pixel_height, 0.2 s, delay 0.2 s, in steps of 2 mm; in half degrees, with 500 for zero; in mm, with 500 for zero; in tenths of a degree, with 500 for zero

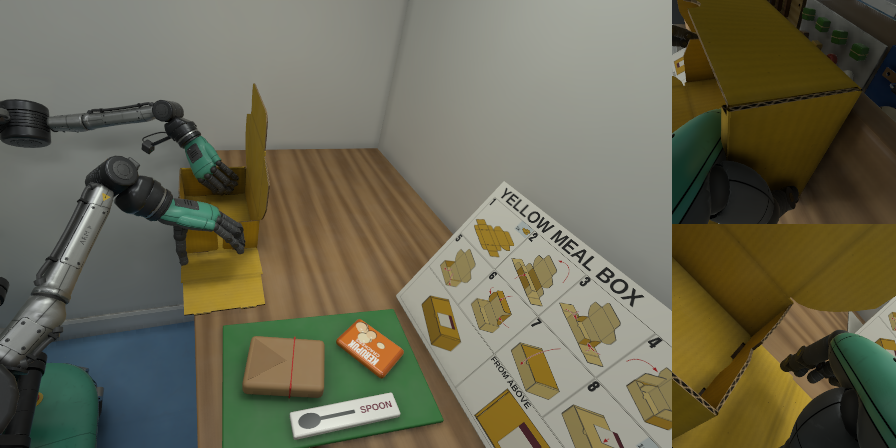R -181 499 567, 20 98 -2, 89 -17 43, 86, tips 15 -4 125, 20 95 127, 4 98 125, -12 99 122, -28 99 105. L -218 526 852, 60 73 33, -31 -16 94, 4, tips 12 -39 123, 21 -58 124, 5 -58 124, -13 -57 121, -27 -58 109. Base. Camera 1350, 8 58 81, 99 -13 0

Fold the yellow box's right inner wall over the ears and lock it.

R191284412509485473501t500499500i501504498m500500500r500500500l500499500 L225192403501501501496t507471486i499513495m500505498r500502499l500500499 B500500500
